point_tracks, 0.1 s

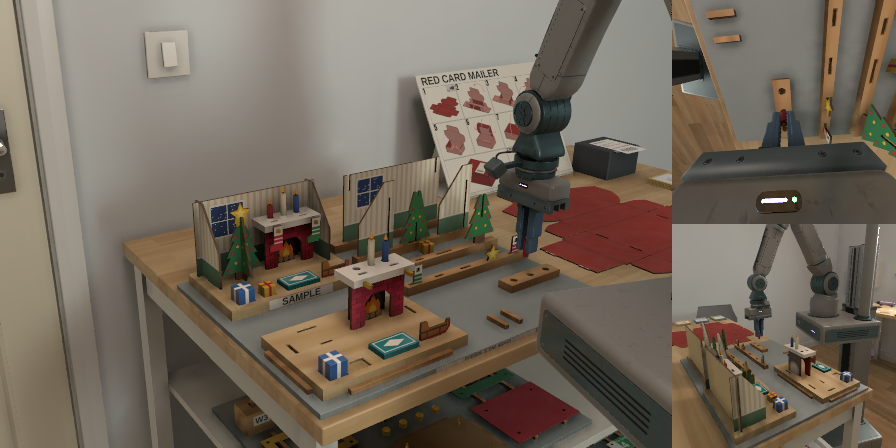R 319 33 1218, -1 93 36, -57 -30 76, 8. Camera 549, 1 -93 -36
0: (533.7, 173.8, 1.175)
1: (532.7, 245.3, 1.207)
2: (519.6, 239.9, 1.229)

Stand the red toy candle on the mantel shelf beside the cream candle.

0: (516.2, 160.1, 1.144)
1: (513.9, 233.1, 1.180)
2: (504.4, 229.2, 1.196)
